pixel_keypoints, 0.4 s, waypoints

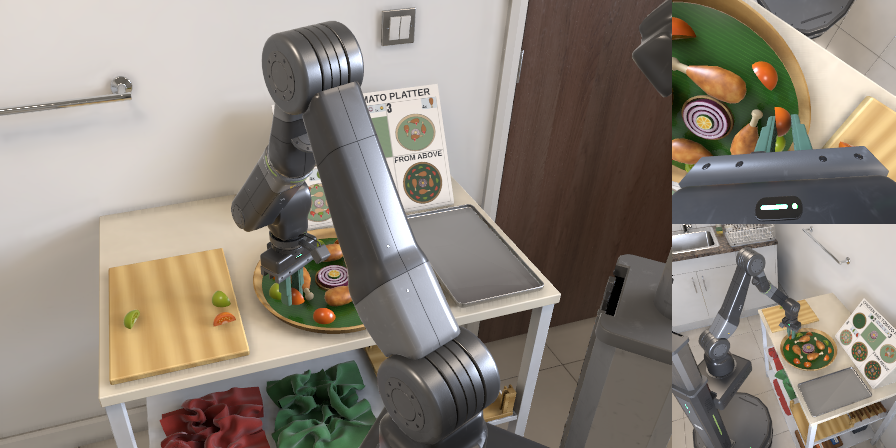R -87 140 1264, 1 83 55, -64 43 -64, 20. Base. Camera 866, -1 -83 -56

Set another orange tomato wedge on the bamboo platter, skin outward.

R453540507462606505450620508 B500500500
